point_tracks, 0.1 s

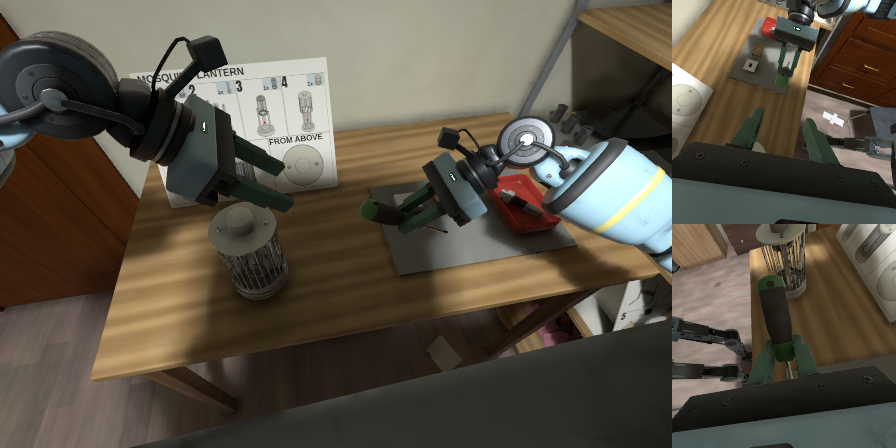R 116 -8 531, -74 52 42, -19 -77 61, 26. L -74 -51 383, 68 29 67, 26 76 -59, 56. Base. Head -12 52. Camera 1338, 0 -61 -79
0: (465.6, 178.6, 0.480)
1: (406.1, 228.9, 0.517)
2: (397.5, 208.7, 0.545)
10: (177.9, 136.8, 0.303)
11: (281.0, 204.5, 0.361)
12: (271.8, 163.0, 0.406)
base: (0.000, 0.000, 0.000)
head: (-0.209, 0.909)

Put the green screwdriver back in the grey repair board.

0: (476.5, 175.8, 0.496)
1: (422.9, 226.8, 0.547)
2: (415.2, 210.3, 0.571)
10: (144.8, 145.7, 0.290)
11: (259.2, 209.1, 0.353)
12: (247.2, 167.3, 0.397)
